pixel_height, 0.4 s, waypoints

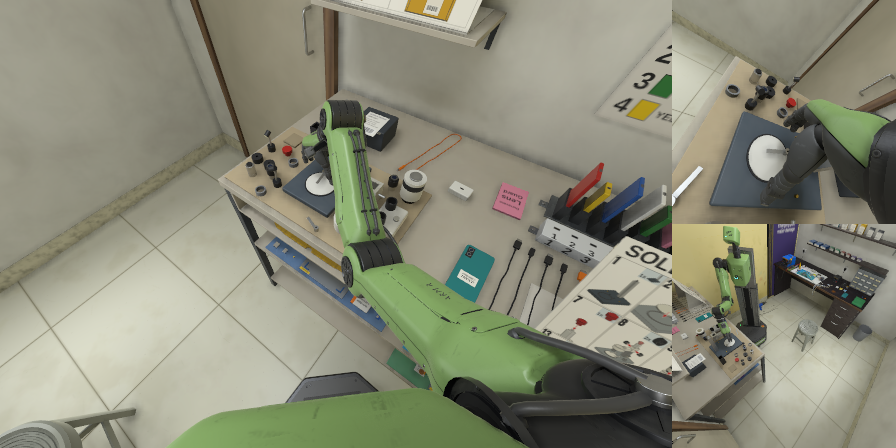R -44 508 538, 9 100 0, -59 5 81, 96, tips 15 -12 123, 23 106 124, 6 104 125, -10 40 66. Base. Camera 614, 0 82 58, 100 0 0

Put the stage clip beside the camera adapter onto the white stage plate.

R319166104503501500489t500515501i500486501m500492500r500500500 B500500500
